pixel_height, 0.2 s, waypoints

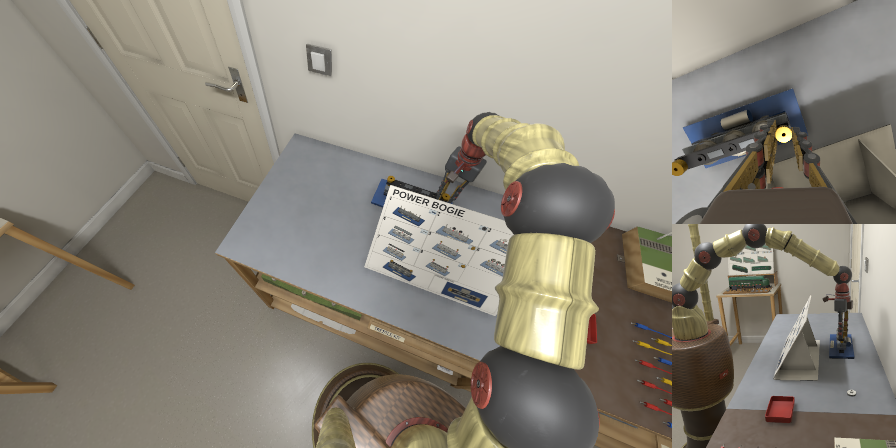R 371 770 546, 0 100 0, 76 0 -65, 24. Base. Camera 885, 0 87 49, 100 0 0

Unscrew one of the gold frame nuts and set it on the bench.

R446193116499442500492 B500500500
